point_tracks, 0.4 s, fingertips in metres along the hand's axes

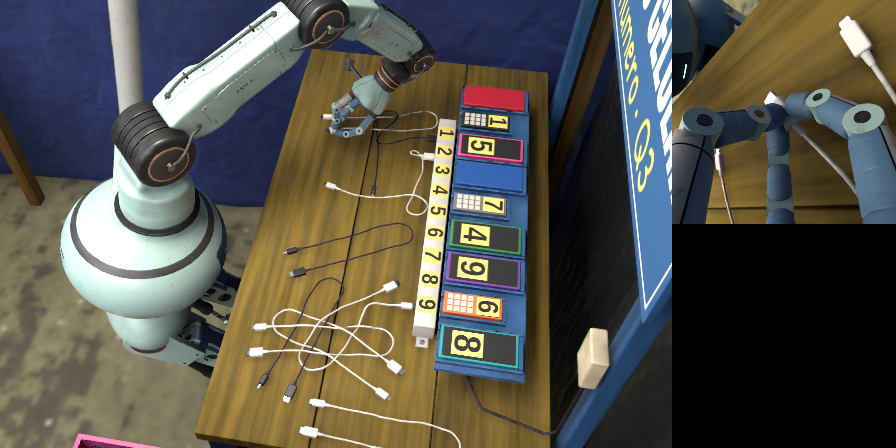R 4 -228 1708, -68 60 43, 68 29 67, 7, tips 0 -7 142, 13 2 144, -14 3 145. Base. Camera 1232, -1 -62 -78
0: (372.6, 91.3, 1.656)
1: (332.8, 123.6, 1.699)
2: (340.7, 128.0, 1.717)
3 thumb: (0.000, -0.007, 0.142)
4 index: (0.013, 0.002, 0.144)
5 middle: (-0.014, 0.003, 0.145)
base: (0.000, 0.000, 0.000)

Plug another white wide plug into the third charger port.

0: (371.0, 72.7, 1.637)
1: (337.9, 115.0, 1.664)
2: (342.8, 117.1, 1.680)
3 thumb: (0.000, -0.004, 0.140)
4 index: (-0.003, -0.002, 0.135)
5 middle: (0.004, -0.002, 0.135)
